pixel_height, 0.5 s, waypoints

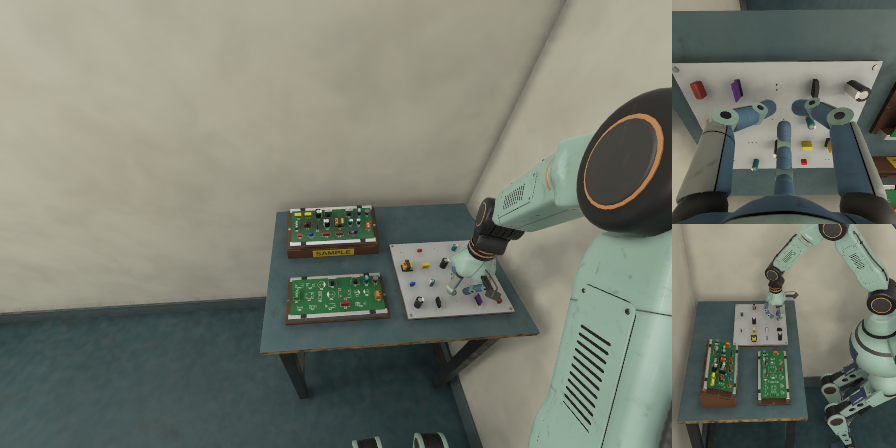R 323 627 362, -1 100 -3, -89 1 45, 22, tips 0 -19 146, 16 9 146, -16 10 147. Base. Camera 685, 0 73 69, 100 0 0

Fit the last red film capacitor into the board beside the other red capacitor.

R498289047502499499499t500500500i499499500m500500500 B500500500
